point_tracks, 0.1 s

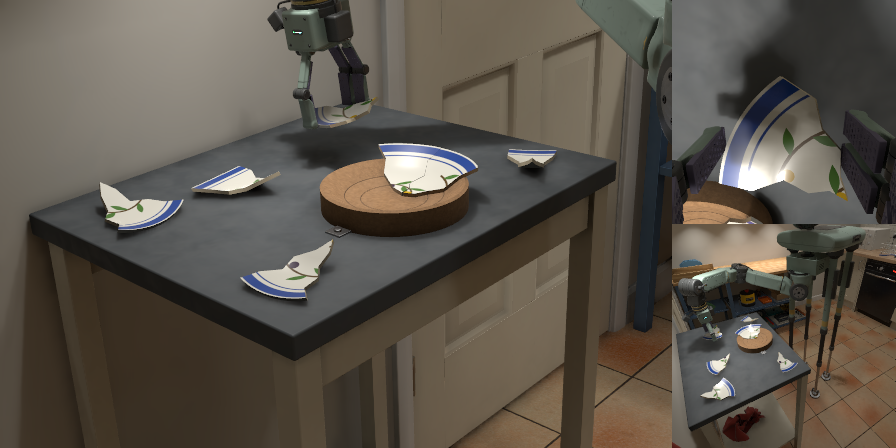R -4 -162 1426, 16 90 40, 64 -40 65, 86. Base. Camera 496, -5 -91 -40
0: (317.3, 23.0, 1.379)
1: (307.1, 119.8, 1.392)
2: (355.7, 95.0, 1.461)
base: (0.000, 0.000, 0.000)

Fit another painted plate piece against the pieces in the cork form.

0: (328.5, 26.4, 1.351)
1: (333.9, 124.0, 1.351)
2: (358.2, 101.9, 1.435)
